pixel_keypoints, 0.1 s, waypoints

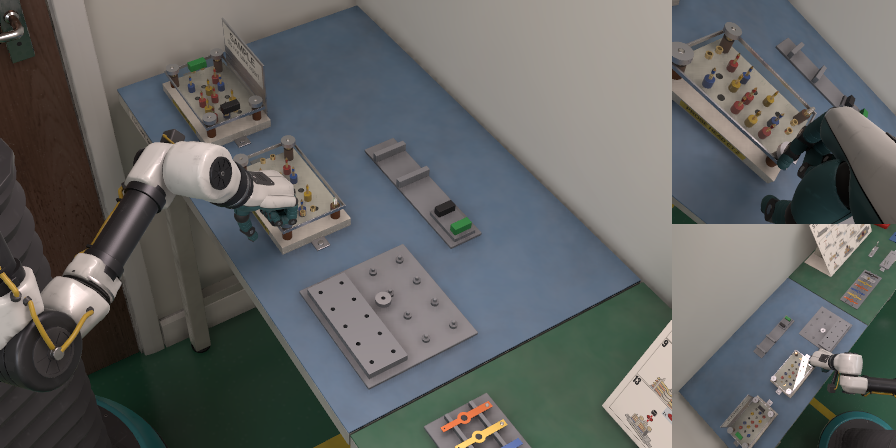R -107 3 1464, 1 67 74, 76 -48 43, 17, tips 15 23 124, 15 67 125, 6 44 75, -10 40 66, -21 39 60. Base. Camera 1145, -1 -68 -74

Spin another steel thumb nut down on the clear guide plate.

R425408506418502505441483506t500500500i500507501m500499499r500500500l500500500 B500500500
